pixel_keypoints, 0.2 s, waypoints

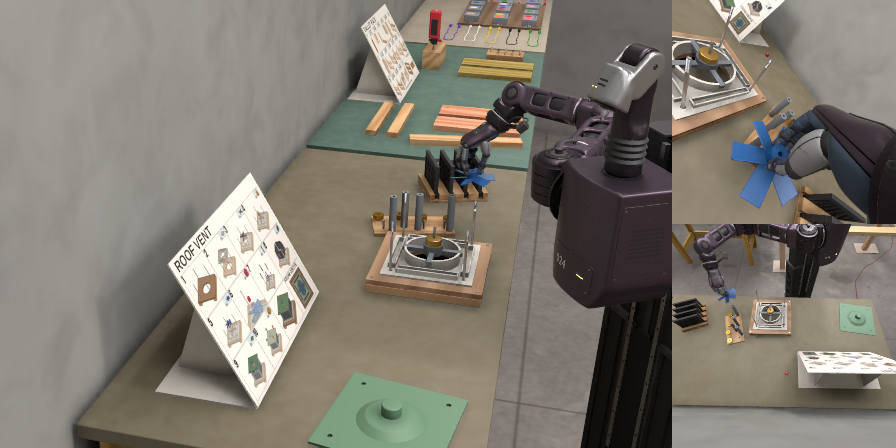R 330 -130 2130, -2 90 43, -100 2 -9, 17, tips 13 24 105, 19 53 107, 3 54 107, -8 34 56, -18 33 50. Base. Camera 951, 2 -90 -43

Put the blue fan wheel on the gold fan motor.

R624343482624415482615415482t500522493i499490497m500491496r500500500l500500500 B500500500
